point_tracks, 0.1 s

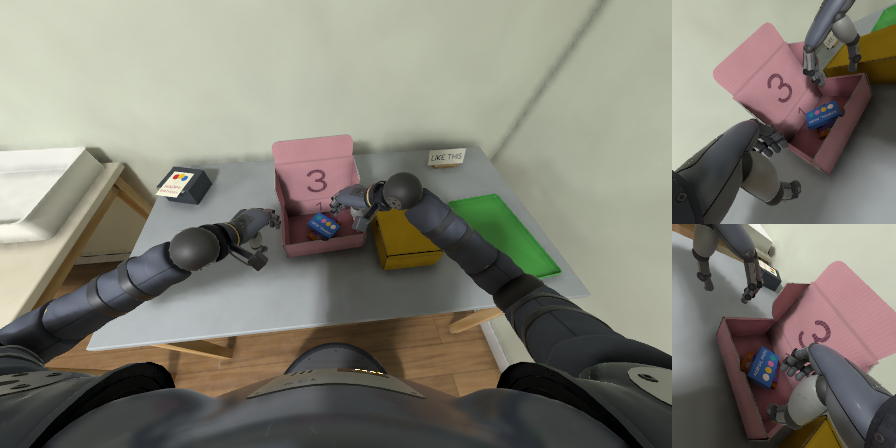R 28 -14 626, -7 52 85, -74 -60 31, 51, tips 15 15 124, 21 81 125, 4 81 125, -12 81 122, -27 83 109. L -175 33 592, 7 40 91, -33 87 -36, 52, tips 15 -13 125, 21 -81 125, 4 -81 125, -12 -81 122, -28 -83 109. Base. Head 0 55. Camera 1391, 0 -57 -82
0: (350.5, 190.0, 0.524)
1: (354.9, 225.5, 0.615)
2: (335.8, 210.6, 0.637)
3: (0.015, 0.015, 0.124)
4: (0.021, 0.081, 0.125)
5: (0.004, 0.081, 0.125)
6: (-0.012, 0.081, 0.122)
7: (-0.027, 0.083, 0.109)
10: (249.7, 216.1, 0.482)
11: (262.6, 248.0, 0.579)
12: (274.6, 223.5, 0.605)
13: (0.015, -0.013, 0.125)
14: (0.021, -0.081, 0.125)
15: (0.004, -0.081, 0.125)
16: (-0.012, -0.081, 0.122)
17: (-0.028, -0.083, 0.109)
base: (0.000, 0.000, 0.000)
head: (0.000, 0.960)

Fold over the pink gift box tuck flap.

0: (346.5, 186.6, 0.509)
1: (348.5, 220.7, 0.605)
2: (334.9, 209.2, 0.620)
3: (0.015, 0.026, 0.124)
4: (0.021, 0.068, 0.125)
5: (0.004, 0.069, 0.125)
6: (-0.012, 0.069, 0.122)
7: (-0.027, 0.072, 0.109)
10: (248.6, 216.7, 0.485)
11: (262.4, 247.6, 0.583)
12: (275.3, 223.5, 0.606)
13: (0.015, -0.014, 0.125)
14: (0.022, -0.081, 0.125)
15: (0.004, -0.081, 0.126)
16: (-0.012, -0.080, 0.122)
